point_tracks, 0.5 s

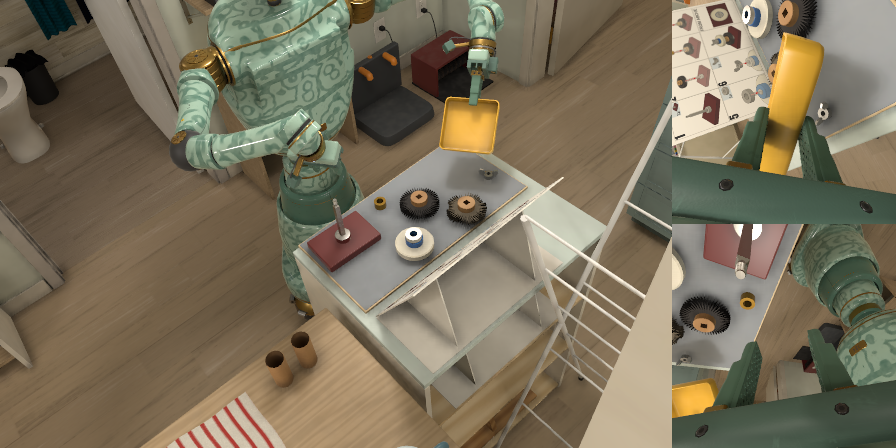R -20 -131 1404, 27 27 93, -94 -14 31, 45. L 353 -311 1524, -13 99 4, 32 0 95, 29. Base. Camera 2113, -15 -63 -76
0: (311.0, 147.6, 1.293)
1: (339.6, 168.7, 1.394)
2: (313.8, 165.6, 1.414)
10: (479.9, 54.0, 1.518)
11: (474.2, 103.0, 1.547)
12: (472.2, 99.3, 1.500)
base: (0.000, 0.000, 0.000)

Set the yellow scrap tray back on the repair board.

0: (310.8, 147.7, 1.293)
1: (339.4, 168.8, 1.394)
2: (313.7, 165.7, 1.414)
10: (474.7, 56.5, 1.514)
11: (468.8, 105.1, 1.538)
12: (467.1, 102.2, 1.501)
base: (0.001, 0.014, 0.000)
